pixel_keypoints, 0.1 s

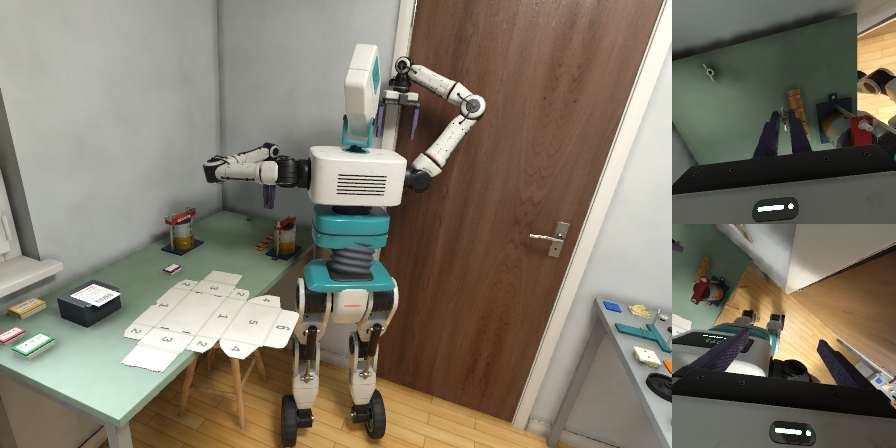R 236 -356 1519, -9 92 38, 98 2 19, 128. L -312 -86 1762, -10 92 38, 90 24 -35, 17. Base. Camera 1566, 9 -92 -38

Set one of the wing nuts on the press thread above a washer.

R562320500540365500575368500 L441432482443471484438470480 B500500500
